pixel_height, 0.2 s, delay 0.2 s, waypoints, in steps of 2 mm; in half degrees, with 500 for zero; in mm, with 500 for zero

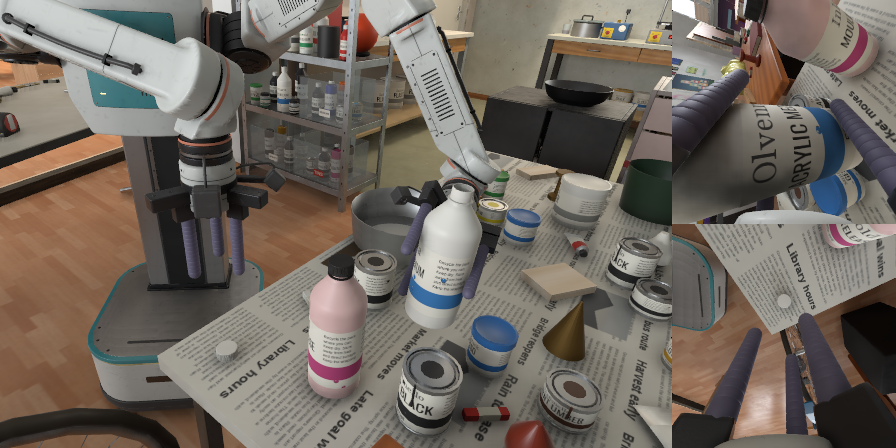R -153 346 504, 0 100 0, 94 0 -33, 52. L 148 355 501, -42 37 -83, -35 78 53, 107. Camera 1157, 2 48 88, 100 -5 0

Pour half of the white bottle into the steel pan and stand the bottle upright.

R217261406 L428299386498499496491
